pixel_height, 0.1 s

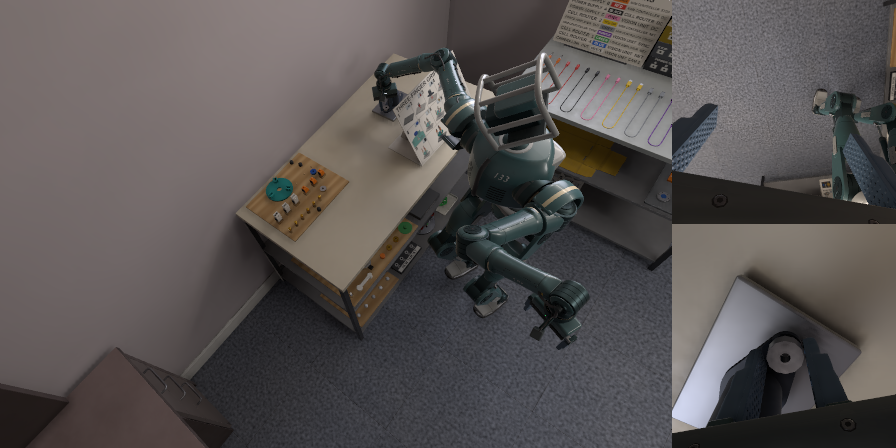R 13 1506 1520, 2 100 -1, -100 2 -9, 34. L 373 1170 333, 0 100 0, -48 0 88, 110. Base. Camera 1548, -13 85 50, 99 15 0

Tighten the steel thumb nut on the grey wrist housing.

R385106042500502500500 L543325379
